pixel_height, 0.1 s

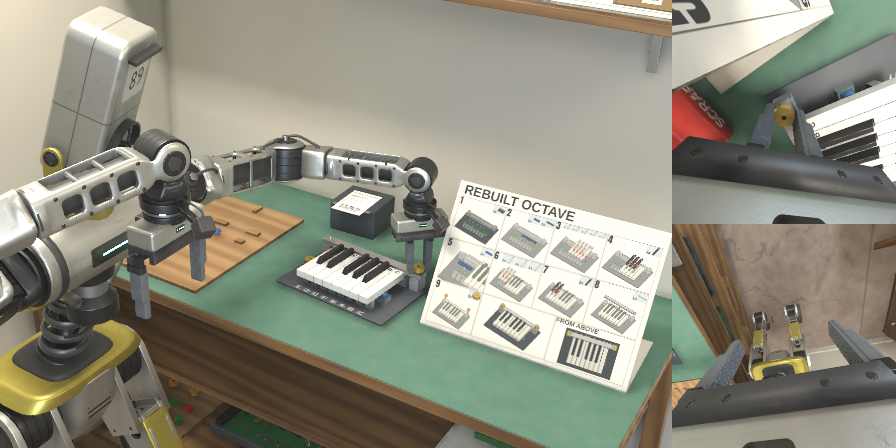R -221 692 1132, 0 100 0, -51 0 -86, 110. L 195 969 1701, 4 100 -3, -97 3 -23, 25. Base. Camera 1033, 1 46 89, 100 -2 0

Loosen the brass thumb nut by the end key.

R171289341 L417265064498441502475 B500500500
